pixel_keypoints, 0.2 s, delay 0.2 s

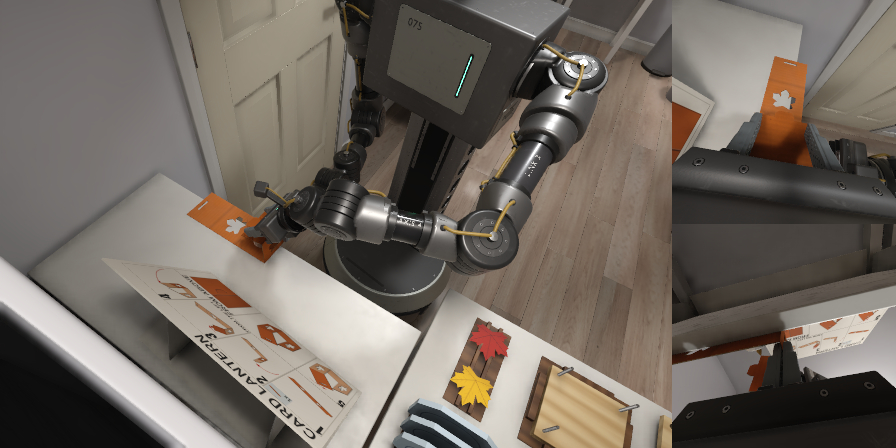R -122 27 921, -53 66 -53, 84 47 -26, 1. L -170 -6 858, -64 8 76, 53 -66 52, 60. Base. Camera 1592, 7 -58 -81

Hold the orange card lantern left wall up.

R477468500446513500451517502 L464492478440469472414508466 B500500500
